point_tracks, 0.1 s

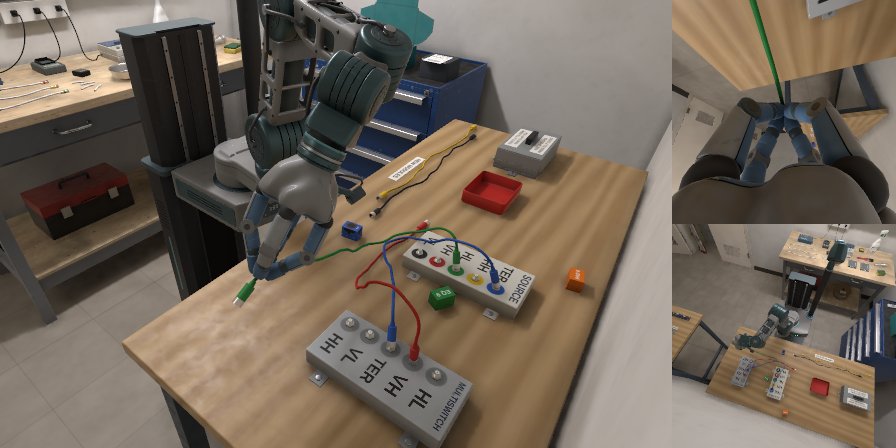R -98 56 585, -46 85 24, -9 23 -97, 0, tips 0 -11 157, 11 0 157, 0 8 158, -8 0 159. Base. Camera 583, 2 -81 -58
0: (302.0, 187.7, 0.555)
1: (265.5, 261.4, 0.594)
2: (261.8, 266.1, 0.575)
3: (0.000, -0.011, 0.157)
4: (0.011, 0.000, 0.157)
5: (0.000, 0.008, 0.158)
6: (-0.008, 0.000, 0.159)
base: (0.000, 0.000, 0.000)

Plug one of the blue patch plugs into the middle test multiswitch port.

0: (288.7, 202.2, 0.587)
1: (254.1, 269.1, 0.630)
2: (249.1, 273.6, 0.611)
3: (0.000, 0.026, 0.127)
4: (-0.039, 0.000, 0.107)
5: (0.000, -0.042, 0.104)
6: (0.043, 0.000, 0.103)
